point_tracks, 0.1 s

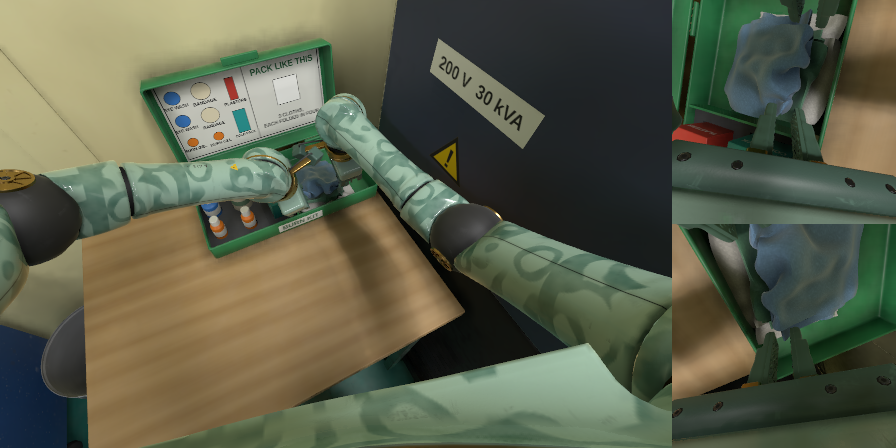R 15 -110 730, 3 34 94, -36 -87 33, 16. L -83 -71 708, 17 4 98, 40 91 -10, 18. Base. Head -11 56. Camera 616, 0 -56 -83
0: (340.8, 148.3, 0.617)
1: (344.1, 183.1, 0.724)
2: (338.6, 170.8, 0.735)
10: (281.4, 183.8, 0.590)
11: (302.4, 199.7, 0.706)
12: (296.0, 184.8, 0.710)
base: (0.000, 0.000, 0.000)
head: (-0.199, 0.980)

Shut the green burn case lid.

0: (341.6, 148.1, 0.613)
1: (344.8, 183.1, 0.720)
2: (339.3, 170.7, 0.732)
10: (281.6, 183.4, 0.587)
11: (302.7, 199.5, 0.703)
12: (296.3, 184.5, 0.707)
base: (0.000, 0.000, -0.001)
head: (-0.198, 0.980)
